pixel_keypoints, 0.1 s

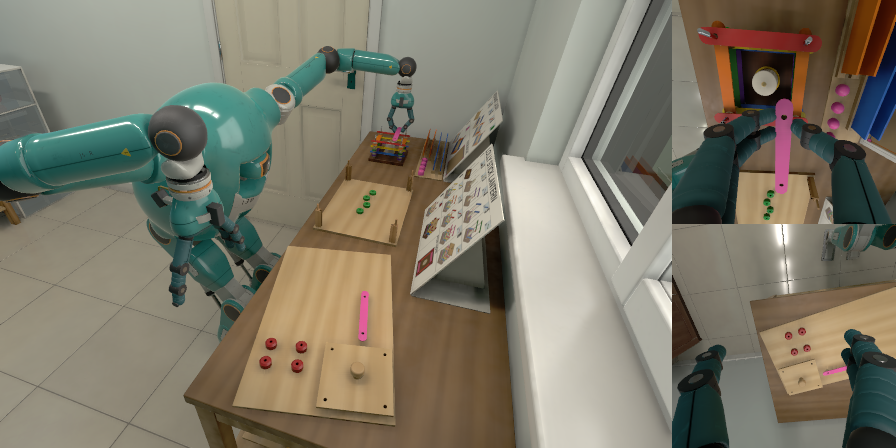R -214 73 613, -3 82 57, 38 -52 77, 126, tips 0 -75 146, 12 74 147, -12 74 147. L 259 -392 1488, -2 83 56, 95 19 -23, 14, tips 0 15 145, 12 -15 147, -12 -15 147. Base. Camera 666, 3 -82 -57

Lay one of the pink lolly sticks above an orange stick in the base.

R360473501 L567309526567353526562352524t500492497i500506498m500507498 B500500500
